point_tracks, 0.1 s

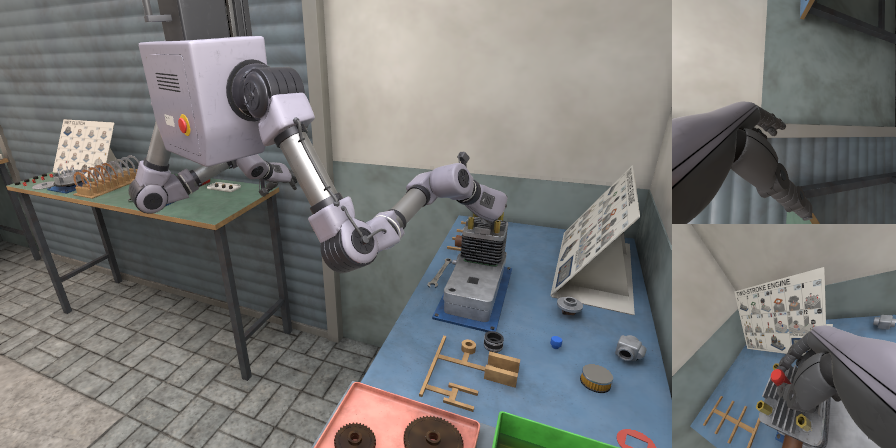R 410 -49 1180, 20 19 96, 93 27 -25, 0, tips 9 38 122, 22 60 125, 5 45 63, -12 43 56, -28 40 51. L -207 -126 1587, -20 42 89, -89 30 -34, 96, tips 15 12 123, 26 -105 124, 5 -106 125, -16 -106 122, -40 -102 103. Base. Camera 707, -6 -91 -42
0: (492.8, 193.3, 1.065)
1: (482.6, 203.8, 1.183)
2: (490.1, 205.7, 1.178)
3: (0.009, 0.038, 0.122)
4: (0.022, 0.060, 0.125)
5: (0.005, 0.045, 0.063)
6: (-0.012, 0.043, 0.056)
7: (-0.028, 0.040, 0.051)
10: (281.1, 171.3, 1.480)
11: (263.1, 192.9, 1.567)
12: (292.8, 184.1, 1.606)
13: (0.015, 0.012, 0.123)
14: (0.026, -0.105, 0.124)
15: (0.005, -0.106, 0.125)
16: (-0.016, -0.106, 0.122)
17: (-0.040, -0.102, 0.103)
base: (0.000, 0.000, 0.000)

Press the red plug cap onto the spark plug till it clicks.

0: (492.4, 196.3, 1.067)
1: (482.5, 206.7, 1.185)
2: (490.0, 208.6, 1.180)
3: (0.024, 0.079, 0.096)
4: (0.019, 0.011, 0.086)
7: (-0.027, 0.040, 0.051)
10: (281.1, 171.3, 1.480)
11: (263.1, 193.0, 1.566)
12: (292.9, 184.1, 1.606)
